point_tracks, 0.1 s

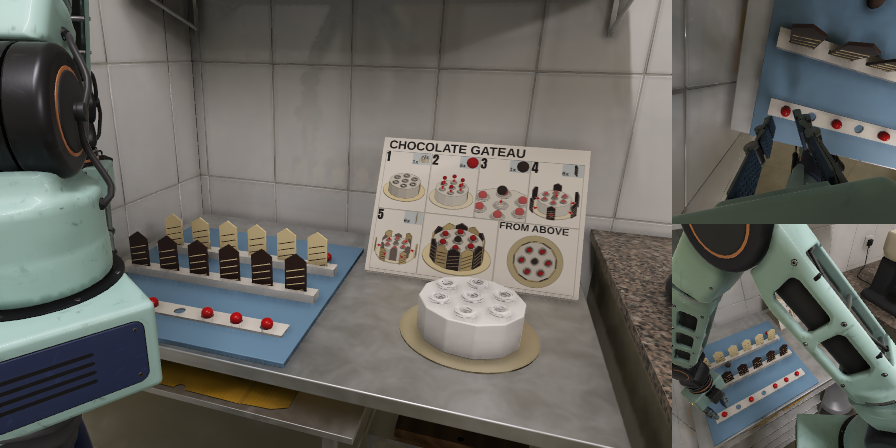R -433 71 895, -2 94 34, 98 -5 21, 34. Base. Camera 1251, 2 -94 -33
0: (83.4, 198.3, 0.855)
1: (76.9, 263.5, 0.889)
2: (109.6, 261.3, 0.901)
base: (0.000, 0.000, 0.000)

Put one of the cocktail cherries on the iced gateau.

0: (84.9, 203.8, 0.858)
1: (78.3, 268.6, 0.893)
2: (111.0, 266.4, 0.904)
